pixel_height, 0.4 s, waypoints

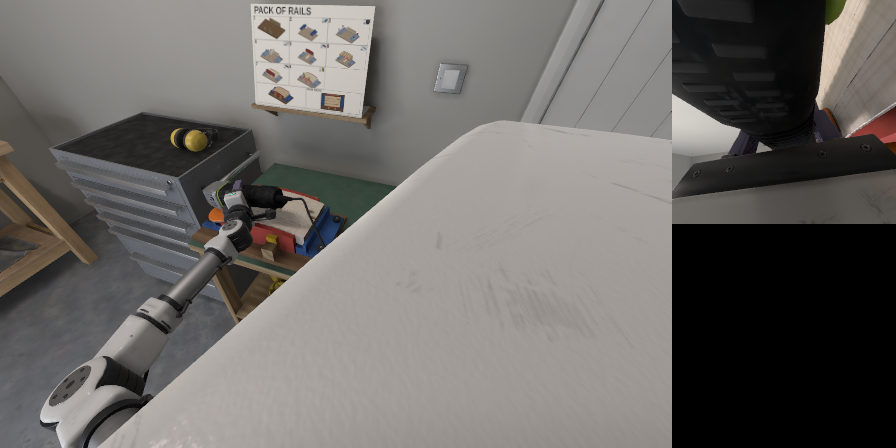R -292 482 678, -20 11 97, 17 98 -8, 61. Base. Head -52 42. Camera 666, 0 67 74, 100 0 0

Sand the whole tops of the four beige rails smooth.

R248193188500501501490 B500500500
